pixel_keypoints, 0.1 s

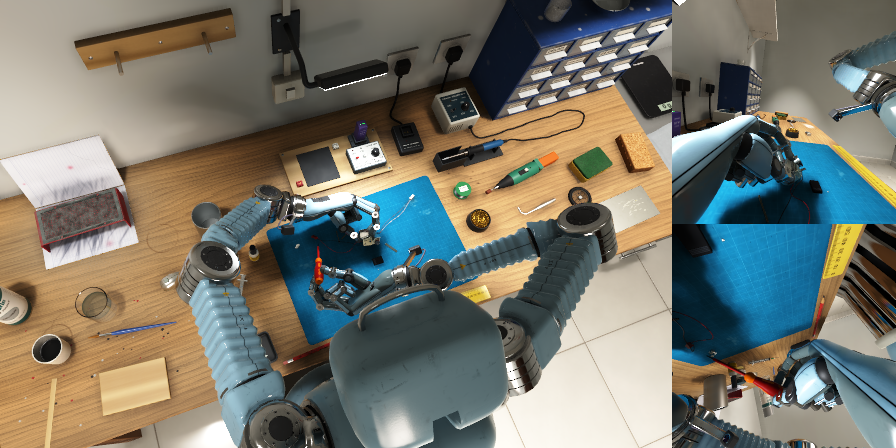R -31 115 1097, -82 -57 -6, -55 75 36, 15, tips 17 73 126, 26 104 127, 7 104 127, -10 65 57, -22 62 51. L 66 21 1219, 46 79 42, -85 52 -6, 16, tips 15 -73 127, 27 -104 128, 8 -106 127, -9 -64 58, -22 -62 51. Camera 1187, 8 -36 -93

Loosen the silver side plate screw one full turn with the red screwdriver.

R530624500487572502483582498t502513495i499491498m499491497r500500500l501500500 L504453502522516503530510502t502484494i498510498m499511498r500500500l501500500
